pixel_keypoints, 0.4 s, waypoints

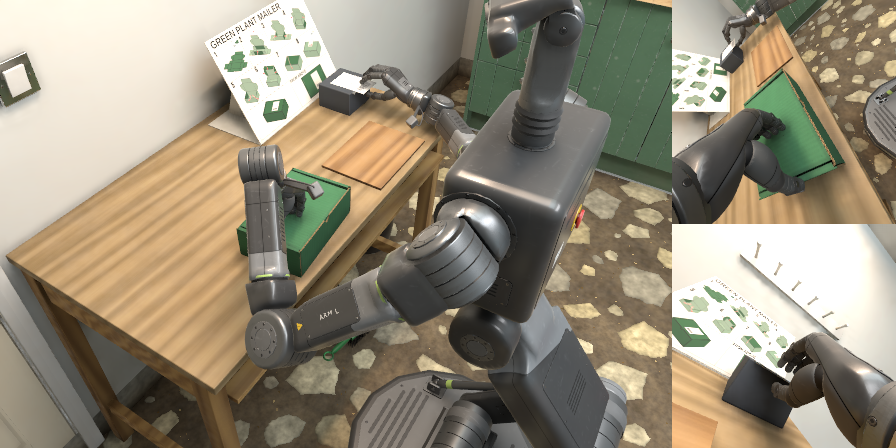R 91 -397 1656, -76 -3 64, -36 -81 -46, 25, tips 15 27 124, 21 67 126, 4 67 125, -12 68 121, -27 69 109. L -103 -3 1207, -13 78 61, -38 53 -75, 83, tips 15 2 124, 21 -96 126, 4 -96 125, -13 -96 122, -28 -97 106. Base. Camera 1767, 0 -73 -69

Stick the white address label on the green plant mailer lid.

R565288499534307500528282498t500500500i500500500m500500500r500500500l500500500 L455427500439517500461478500t500500500i500501500m500500500r500500500l500500500 B500500500
